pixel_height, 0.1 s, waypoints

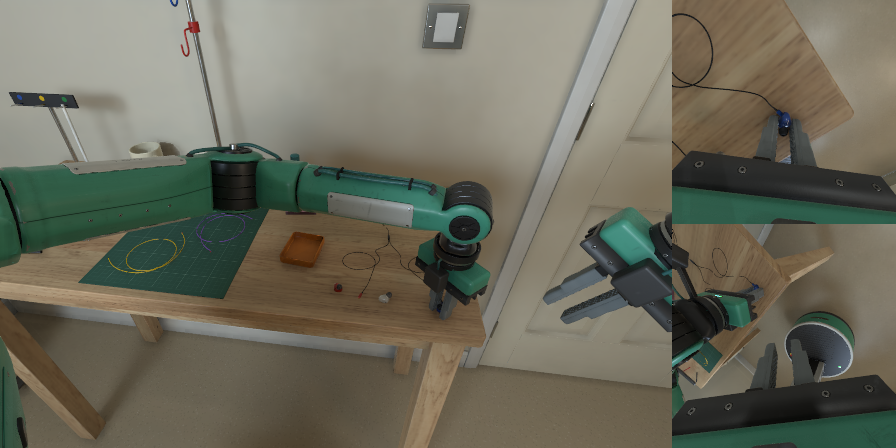R 273 332 279, -39 88 25, 61 46 -65, 18. L 187 501 413, 0 100 -1, 55 -1 -83, 15. Camera 513, 0 60 80, 100 0 0

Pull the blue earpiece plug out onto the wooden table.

R558295181500500500500 L441301028500500500485
